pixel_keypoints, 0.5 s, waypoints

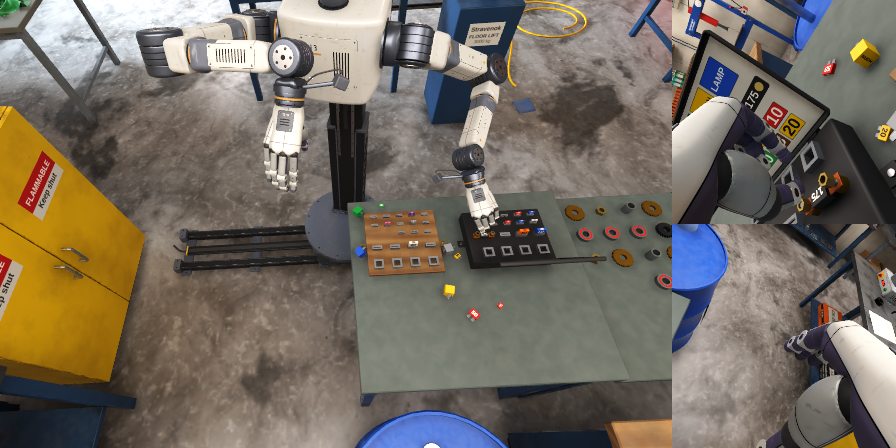R -86 -129 819, 4 50 86, -22 85 -48, 96, tips 15 -12 123, 21 106 124, 4 106 125, -13 107 122, -28 104 102. L 458 6 1155, 41 65 64, 4 -72 70, 9, tips 15 -30 125, 15 -64 126, 6 -43 74, -10 -40 66, -21 -39 60. Base. Camera 2019, -4 -50 -86

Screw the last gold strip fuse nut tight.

R453354500 L644467494638498507647508503t500500500i500500500m500500500r500500500l500500500
